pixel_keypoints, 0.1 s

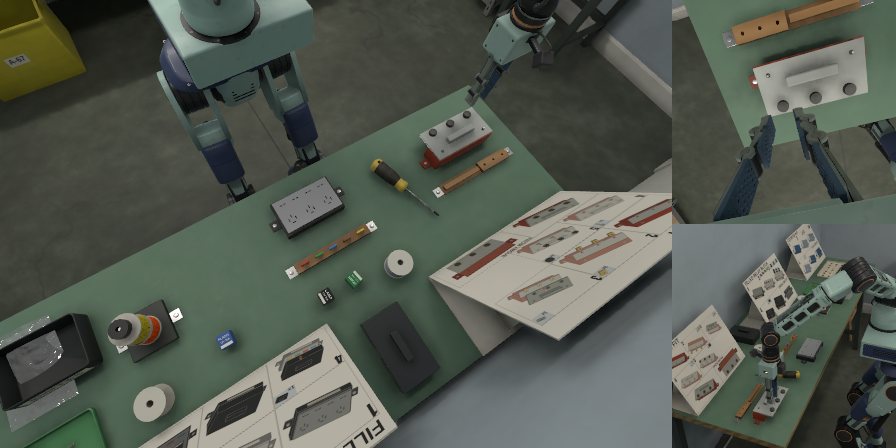R 335 -306 737, -4 33 94, -85 48 -21, 28. Base. Camera 701, 5 -33 -94

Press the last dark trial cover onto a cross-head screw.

R667205457653267470624289457 B500500500
